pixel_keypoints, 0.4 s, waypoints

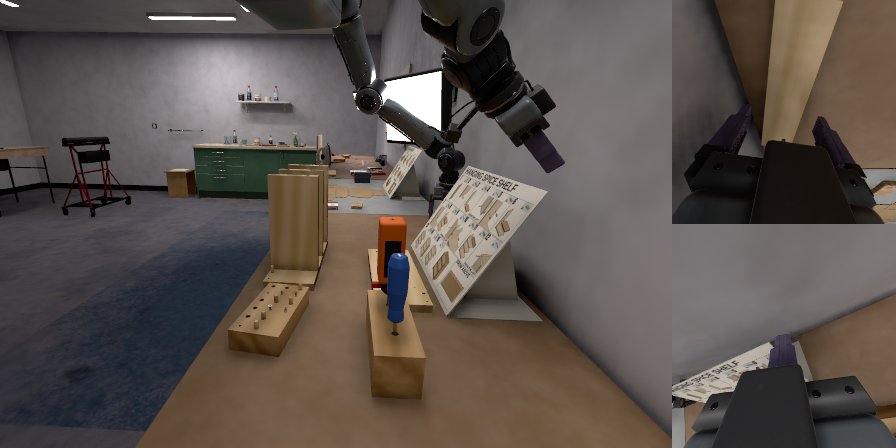R 343 -100 524, 70 67 25, -22 54 -81, 0. L 399 -23 1206, 2 91 40, -95 -11 30, 90. Base. Camera 1227, 2 -96 -28

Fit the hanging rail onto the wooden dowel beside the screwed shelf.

R670321500 L609459509 B500500500
